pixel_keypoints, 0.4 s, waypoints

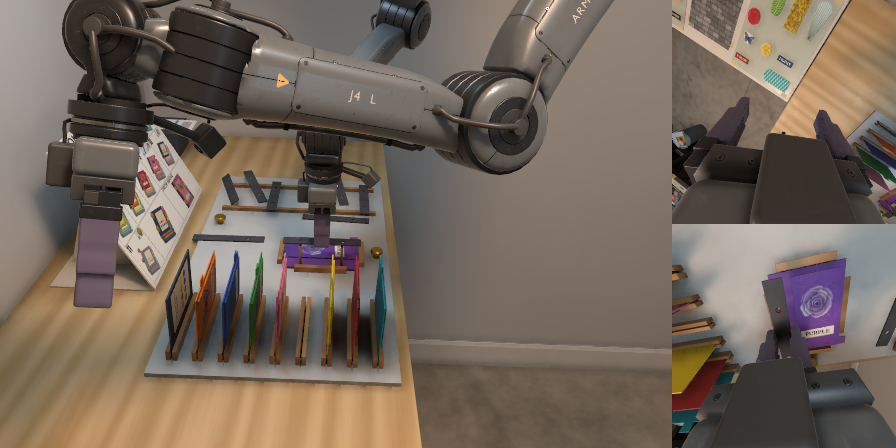R -27 25 1205, -3 88 48, 2 -48 88, 21. L -212 47 564, -14 98 13, -31 -17 93, 94. Base. Camera 1496, 4 -88 -48

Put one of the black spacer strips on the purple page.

R486435502485525509485517494 L274375500 B500500500
